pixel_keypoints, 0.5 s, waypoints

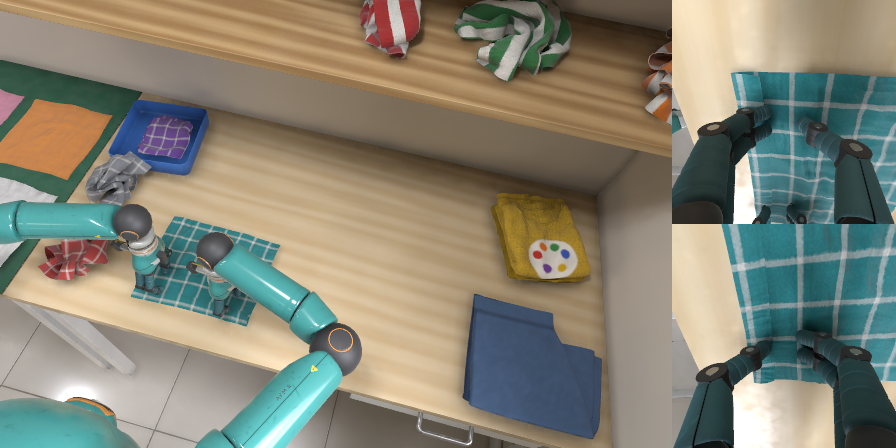R -251 178 1105, -8 54 84, 27 -80 54, 27, tips 0 -22 146, 12 21 146, -12 22 147. L -422 129 1124, -8 57 82, 28 -78 57, 26, tips 0 22 146, 12 -21 147, -12 -21 147. Base. Camera 1842, 6 -53 -84

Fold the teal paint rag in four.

R387578504t500500500i500500500m500500500 L312542503330567505319594501t500500500i500500500m500500499
